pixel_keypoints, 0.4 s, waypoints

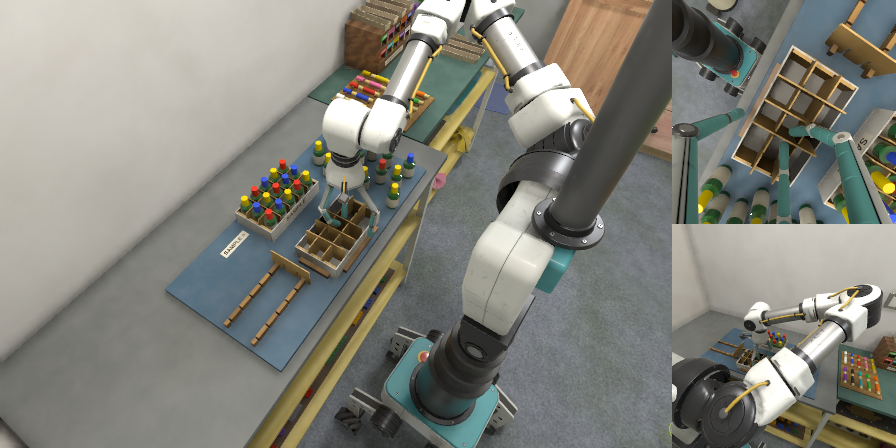R 19 -10 979, 0 61 79, -84 -43 33, 56, tips 0 -74 200, 13 8 200, -13 7 199. Base. Camera 1666, 0 -60 -80

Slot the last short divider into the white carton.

R488449441t500500500i500500500m501500500 B500500500
